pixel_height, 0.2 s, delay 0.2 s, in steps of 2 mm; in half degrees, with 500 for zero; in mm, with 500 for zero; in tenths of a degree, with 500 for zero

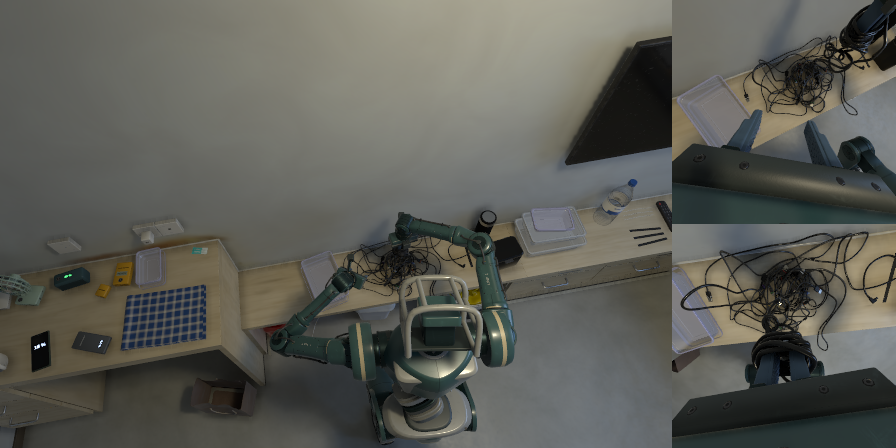R 163 1706 863, 0 100 0, 96 0 27, 14. L -27 1681 737, 26 82 51, 89 0 -46, 60. Base. Camera 1998, -6 86 50, 100 7 0

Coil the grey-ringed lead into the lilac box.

R401247146500500500486 L356273159 B506533573
